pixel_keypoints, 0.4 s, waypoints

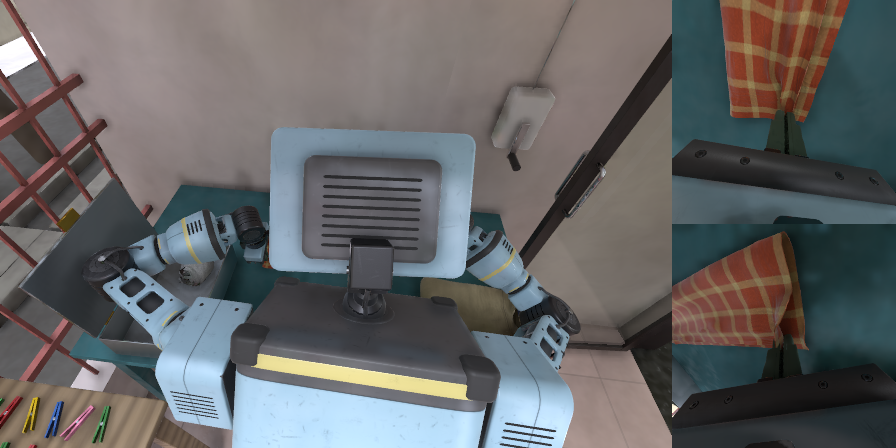R 226 127 1004, -43 59 68, 90 33 28, 2. L -221 99 1019, 1 47 88, -8 88 -47, 2. Base. Camera 1569, 2 -68 -74

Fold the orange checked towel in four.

R598532501571562502575564499 L419522503427551503427546499 B500500500
